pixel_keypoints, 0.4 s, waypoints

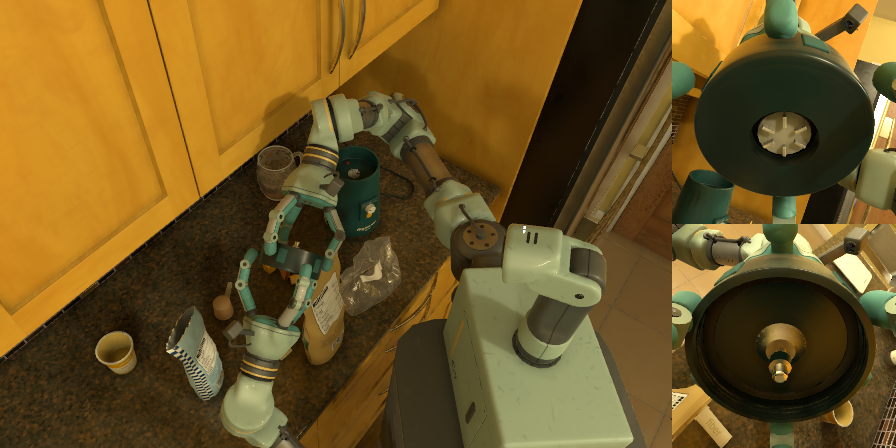R -73 49 947, -28 95 -10, -96 -27 7, 97, tips 0 -59 147, 50 27 147, -47 25 147. L -77 72 943, 28 -95 10, 44 4 -90, 114, tips 0 65 147, 57 -33 146, -57 -33 146. Base. Camera 2105, 1 -62 -78

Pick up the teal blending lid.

R476440500485555500426530499t500525498i475481496m525480495 L432669500467569506440559494t500498500i493504500m507504500 B500500500
